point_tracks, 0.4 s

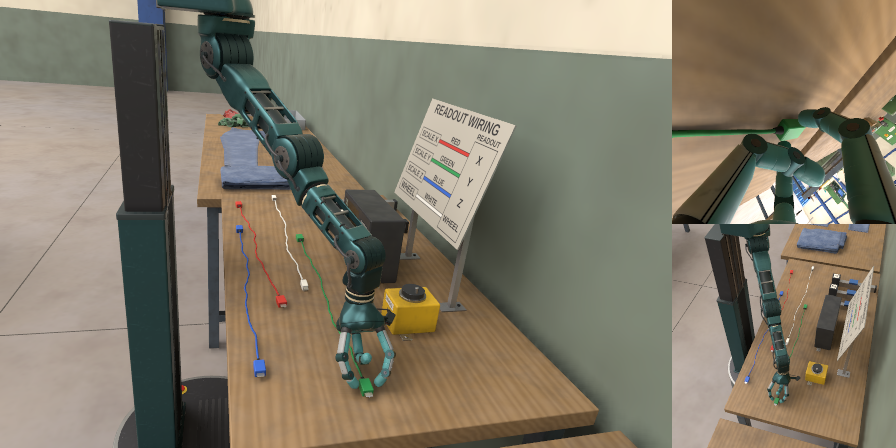R 56 303 904, 6 95 -30, 21 -31 -93, 39, tips 0 29 106, 23 13 152, -23 14 152. Base. Camera 620, 9 -93 -37
0: (358.7, 316.1, 0.940)
1: (359.7, 378.4, 0.932)
2: (367.7, 378.5, 0.877)
3: (0.000, 0.029, 0.106)
4: (0.023, 0.013, 0.152)
5: (-0.023, 0.014, 0.152)
base: (0.000, 0.000, 0.000)

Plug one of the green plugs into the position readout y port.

0: (358.6, 316.1, 0.940)
1: (361.2, 378.4, 0.920)
2: (365.8, 378.6, 0.889)
4: (0.004, 0.002, 0.148)
5: (-0.004, 0.002, 0.148)
